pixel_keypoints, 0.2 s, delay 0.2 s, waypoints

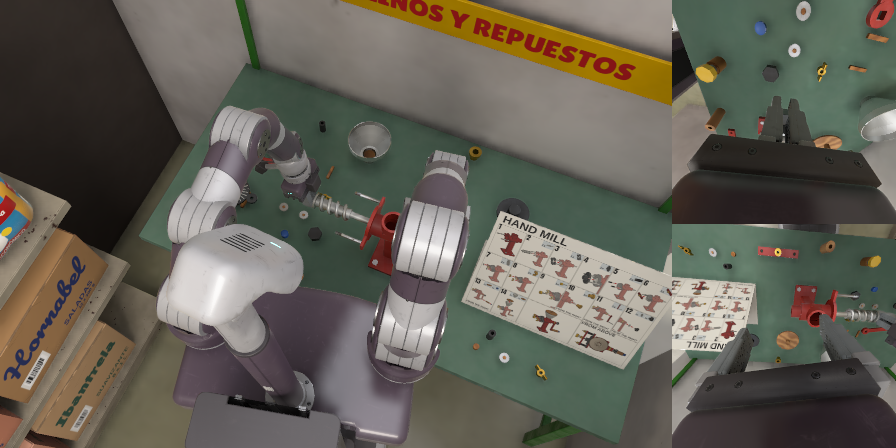R 193 4 1230, 4 40 91, -98 -14 11, 94. L -65 -62 1519, 20 46 87, 41 -84 35, 11. Base. Camera 1515, -4 -41 -91

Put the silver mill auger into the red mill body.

R601462500623508500567496500 L481433490494466490490476492 B500500500
